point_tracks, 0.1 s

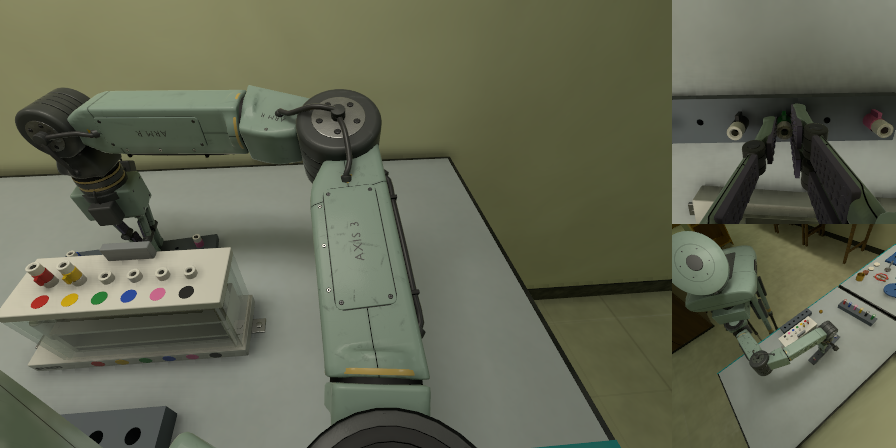R -354 39 578, 0 69 72, 99 -12 11, 13. Base. Head 26 46. Camera 481, 0 -69 -72
0: (113.2, 195.1, 0.491)
1: (137.0, 244.8, 0.576)
2: (155.6, 242.6, 0.580)
base: (0.000, 0.000, 0.000)
head: (0.453, 0.803)

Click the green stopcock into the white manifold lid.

0: (109.4, 187.4, 0.481)
1: (135.9, 239.1, 0.565)
2: (151.7, 237.0, 0.569)
